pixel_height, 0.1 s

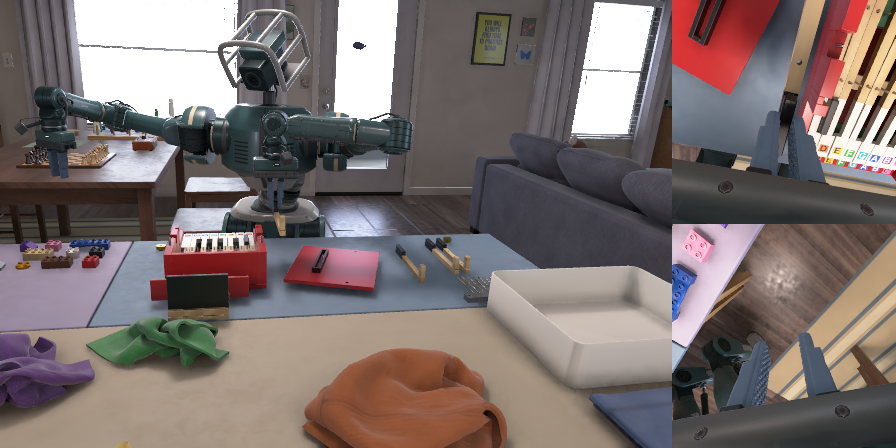R -776 331 1435, 0 100 1, -89 0 47, 28. L -143 355 1287, 1 100 -2, -98 0 -20, 10. Base. Camera 507, 1 30 95, 100 -4 0

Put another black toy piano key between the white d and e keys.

R059172176500500500500 L251201155499500501490 B500500500
